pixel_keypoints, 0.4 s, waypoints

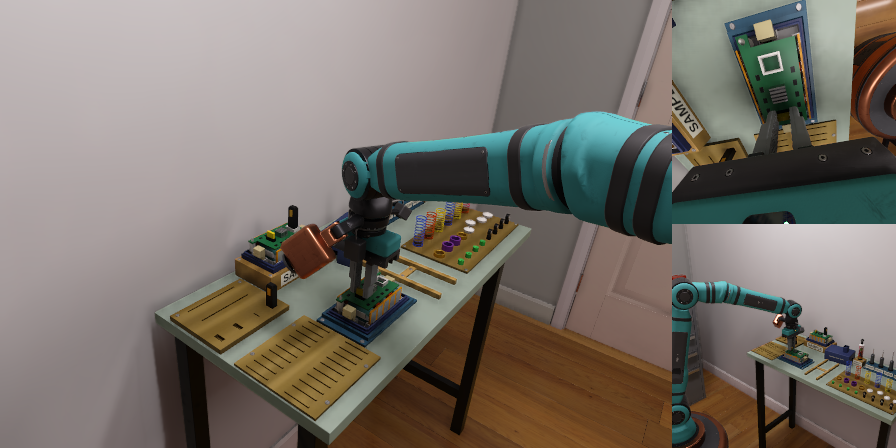R 47 116 890, -6 89 45, 79 31 -52, 17. Camera 1348, 6 -89 -45

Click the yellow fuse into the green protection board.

R530508501513586506537604496
